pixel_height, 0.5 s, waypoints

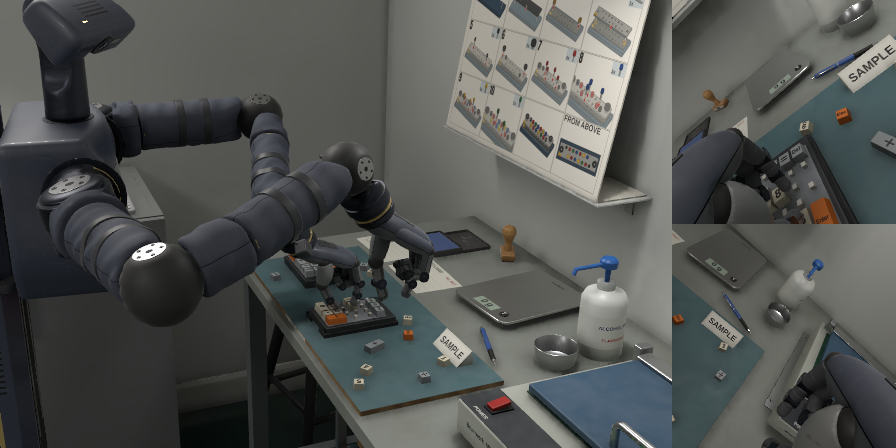R 90 569 1193, -7 100 -3, 90 8 43, 12, tips 15 28 124, 15 66 126, 6 43 74, -10 40 66, -21 39 60. L 18 738 1495, 13 99 5, -92 14 -37, 8, tips 15 -32 122, 16 -66 125, 7 -43 74, -10 -40 66, -21 -39 59. Base. Camera 793, 0 36 93, 100 -1 0

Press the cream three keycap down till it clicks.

R396290222500500501499t500500500i500500500m500500500r500500500l500500500 L365301065500513505503t500504502i499502500m500500499r500500499l500500500 B500500500
